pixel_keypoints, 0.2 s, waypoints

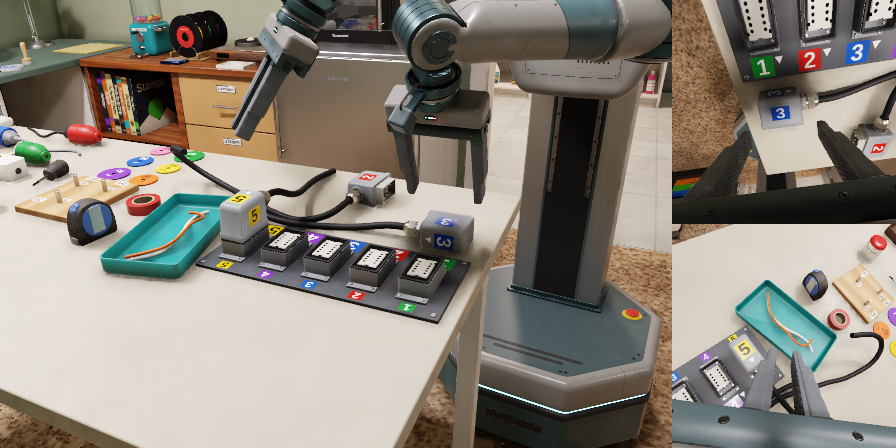R -142 -148 894, -50 80 33, -30 -52 80, 20. L 162 -54 868, 21 66 72, -90 -17 41, 90. Camera 436, -4 -90 -44

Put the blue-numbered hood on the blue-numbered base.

R443249500410362500405347500 L600353502572439501643456499
